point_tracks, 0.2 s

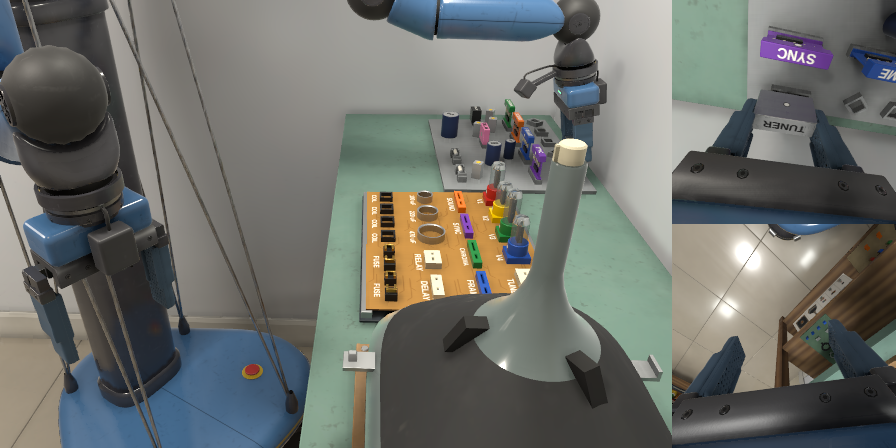R -215 92 562, 2 86 51, 66 -39 64, 94. L 426 -135 1018, 22 85 48, 6 -50 86, 59. Base. Camera 1221, -2 -86 -51
0: (86.2, 209.9, 0.501)
1: (58.8, 347.9, 0.525)
2: (164.9, 289.9, 0.598)
10: (574.3, 81.0, 0.960)
11: (569.0, 138.3, 1.052)
12: (582.3, 155.6, 0.984)
base: (0.000, 0.000, 0.000)

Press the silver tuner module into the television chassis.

0: (85.4, 210.1, 0.501)
1: (58.2, 348.2, 0.525)
2: (164.4, 290.1, 0.598)
10: (573.7, 74.7, 0.920)
11: (569.0, 135.7, 1.008)
12: (581.0, 151.3, 0.949)
